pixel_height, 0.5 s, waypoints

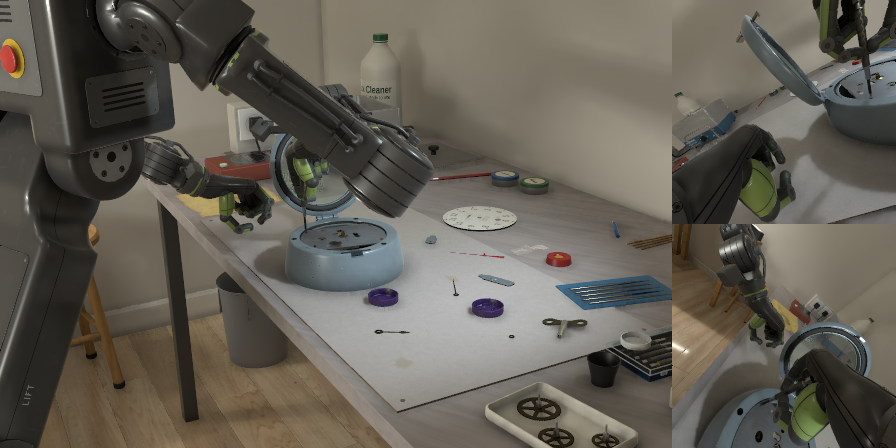R -73 436 1382, 1 99 11, -34 -10 94, 0, tips 17 35 106, 19 53 108, 6 45 62, -10 43 56, -22 42 50. L -171 528 1507, 37 93 -1, -79 31 -53, 3, tips 17 -34 107, 18 -60 107, 6 -43 74, -10 -40 66, -21 -39 59. Base. Camera 554, -1 33 94, 100 4 0

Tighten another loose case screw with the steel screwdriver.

R303201114500501500501t502512494i502488492m500500500r500500500l500500500 L256228026500500501501t500500500i500500500m500500500r500500499l500500500 B500500500
